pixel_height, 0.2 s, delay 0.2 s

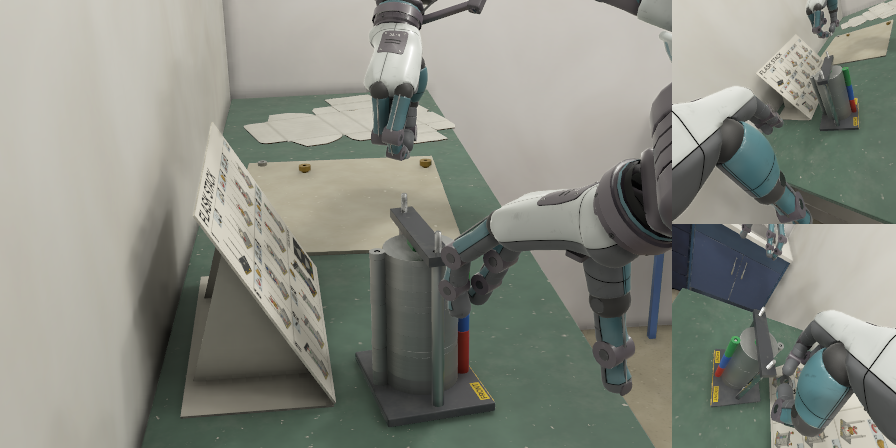R 69 347 1135, -1 100 -3, -31 -3 -95, 6, tips 24 38 134, 27 73 136, 9 56 79. L 155 359 669, -3 97 22, 69 19 -70, 119, tips 22 14 152, 30 -130 154, 6 -130 154. Base. Camera 620, -1 36 93, 100 4 0

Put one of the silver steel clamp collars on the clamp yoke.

R401184251500499501494t502511495i502490495m500500499 L539328262500500500500 B500500500
